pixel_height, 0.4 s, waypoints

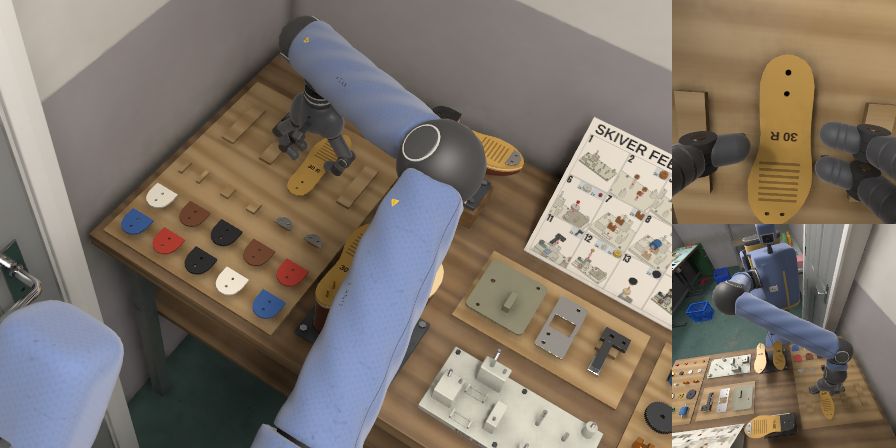R 60 1328 1128, 0 100 0, -84 0 54, 52, tips 0 -38 161, 15 37 163, -15 37 163. Base. Camera 1384, 6 81 59, 100 -8 0

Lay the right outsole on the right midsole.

R312159053501500500499t500501500i500500500m500500500 B500500500
